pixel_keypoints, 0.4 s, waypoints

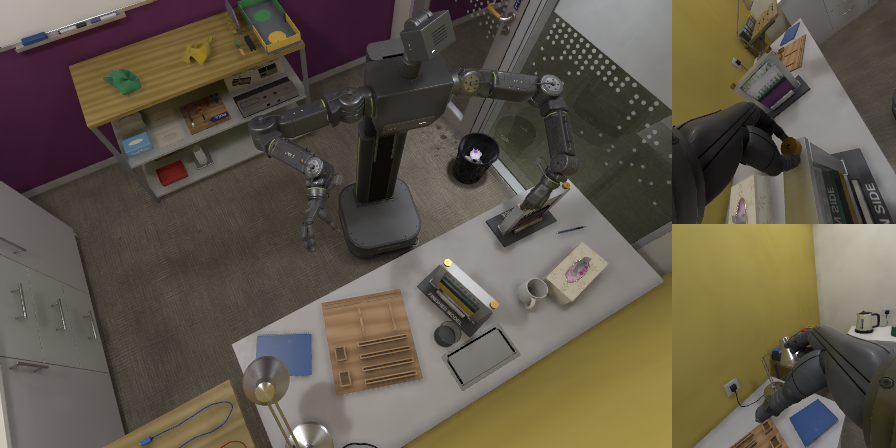R -29 44 1084, 47 87 16, -72 48 -51, 81, tips 13 -10 103, 18 89 104, 3 90 105, -11 90 102, -24 88 86. L 715 -71 1465, 2 42 91, 68 -67 29, 11, tips 14 -23 104, 12 -56 105, 6 -37 53, -9 -34 48, -18 -34 44. Base. Camera 2291, -2 -43 -90

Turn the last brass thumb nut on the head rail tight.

R468466500 L701447500688469498684473501t500485496i503517494m500500500r500499499l500500500 B500500500
